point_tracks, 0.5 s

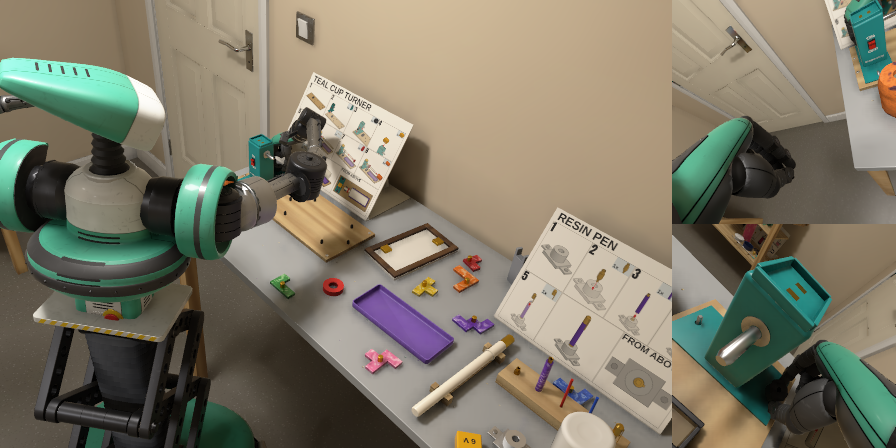R -173 -182 1924, -7 78 62, -80 -42 44, 9, tips 17 31 124, 16 66 126, 6 45 70, -10 42 61, -21 41 55. L -555 -226 1692, -6 78 62, -36 56 -75, 0, tips 14 -44 124, 21 -54 126, 4 -53 125, -13 -51 122, -27 -53 109. Base. Camera 1068, 6 -79 -61
0: (279.8, 131.0, 1.849)
1: (282.8, 166.4, 1.918)
2: (275.8, 162.9, 1.930)
3: (0.017, 0.031, 0.124)
4: (0.016, 0.066, 0.126)
5: (0.006, 0.045, 0.070)
6: (-0.010, 0.042, 0.061)
7: (-0.021, 0.041, 0.055)
10: (125.7, 100.8, 1.618)
11: (129.9, 142.3, 1.684)
12: (134.4, 138.9, 1.699)
13: (0.014, -0.044, 0.124)
14: (0.021, -0.054, 0.126)
15: (0.004, -0.053, 0.125)
16: (-0.013, -0.051, 0.122)
17: (-0.027, -0.053, 0.109)
base: (0.000, 0.000, 0.000)

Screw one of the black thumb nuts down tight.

0: (279.4, 131.0, 1.849)
1: (283.2, 166.8, 1.915)
2: (274.6, 162.5, 1.931)
3: (0.007, 0.027, 0.124)
4: (0.026, 0.068, 0.126)
5: (0.006, 0.045, 0.069)
10: (125.6, 100.9, 1.617)
11: (129.8, 142.3, 1.684)
12: (134.2, 138.9, 1.699)
13: (0.015, -0.047, 0.123)
14: (0.020, -0.051, 0.125)
15: (0.004, -0.052, 0.124)
